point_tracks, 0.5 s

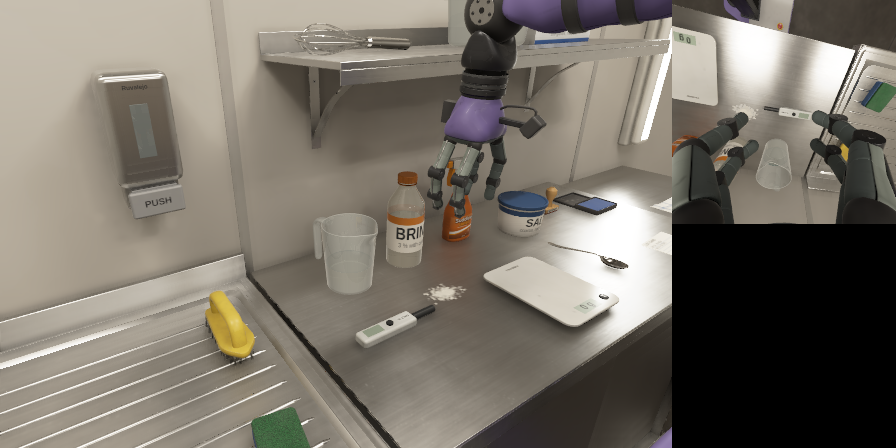R 192 -41 652, -3 89 46, -71 31 -64, 71, tips 18 -48 147, 18 39 147, -18 39 147, -18 -39 147. Camera 527, -2 -91 -41
0: (476.6, 115.6, 0.596)
1: (477.5, 187.8, 0.681)
2: (446.0, 204.0, 0.623)
3: (0.018, -0.048, 0.147)
4: (0.018, 0.039, 0.147)
5: (-0.018, 0.039, 0.147)
6: (-0.018, -0.039, 0.147)

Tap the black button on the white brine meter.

0: (433.7, 187.8, 0.653)
1: (442.8, 253.4, 0.713)
2: (412.7, 252.0, 0.719)
3: (0.018, -0.024, 0.144)
4: (0.018, 0.012, 0.141)
5: (-0.018, 0.012, 0.141)
6: (-0.018, -0.012, 0.141)
